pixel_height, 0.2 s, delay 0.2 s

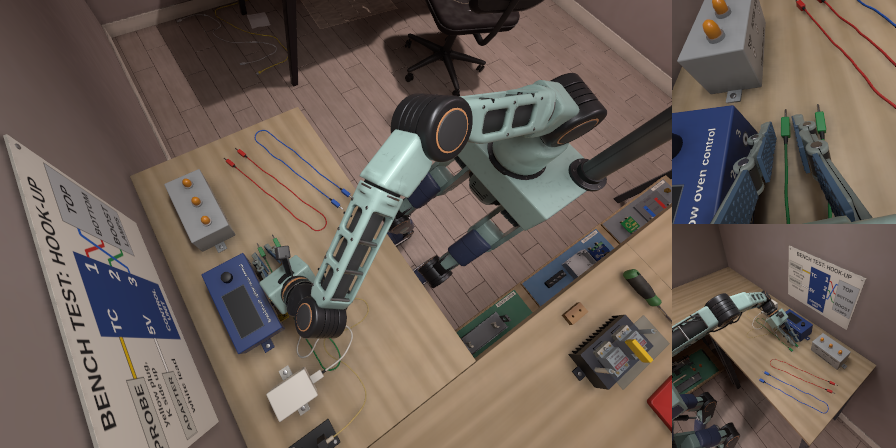R -121 714 199, -48 67 56, 76 -1 65, 24. Camera 744, 7 93 37, 100 -7 0

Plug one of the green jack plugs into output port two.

R263254019500500500500
